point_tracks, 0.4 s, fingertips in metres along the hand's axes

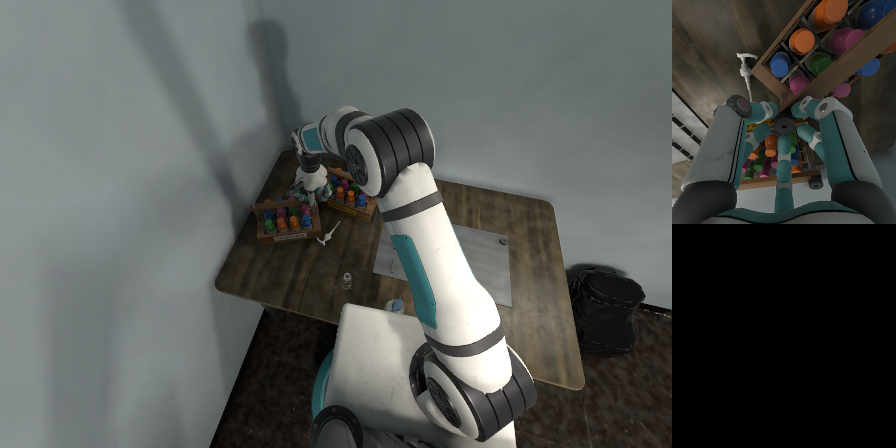R -77 -96 947, 0 52 85, 1 -85 52, 35, tips 0 -26 146, 25 -7 147, 15 20 146, -14 21 146, -25 -8 147. Base. Camera 923, 0 -52 -86
0: (310.1, 171.9, 0.844)
1: (312.3, 201.8, 0.932)
2: (313.2, 189.1, 0.961)
3 thumb: (0.000, -0.026, 0.146)
4 index: (0.025, -0.007, 0.147)
5 middle: (0.015, 0.020, 0.146)
6 ring: (-0.014, 0.021, 0.146)
7 little: (-0.025, -0.008, 0.147)
base: (0.000, 0.000, 0.000)

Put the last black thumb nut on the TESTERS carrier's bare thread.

0: (309.7, 168.7, 0.833)
1: (312.0, 199.3, 0.921)
2: (312.9, 186.5, 0.949)
3 thumb: (0.000, -0.026, 0.147)
4 index: (0.025, -0.008, 0.147)
6 ring: (-0.015, 0.021, 0.147)
